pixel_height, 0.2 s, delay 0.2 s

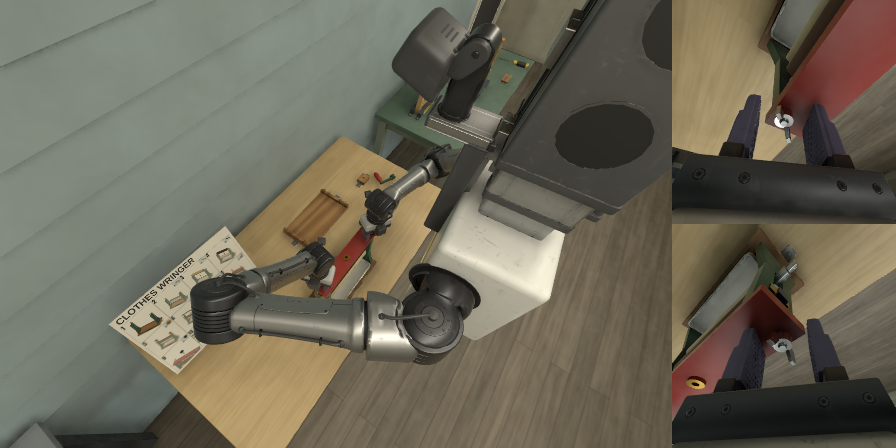R 169 976 580, 0 100 1, 92 0 40, 44. L -14 975 390, 2 100 1, 96 -2 -26, 44. Base. Camera 1203, 4 85 53, 100 -4 0

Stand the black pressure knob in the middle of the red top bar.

R372229247 L317280244 B500500500
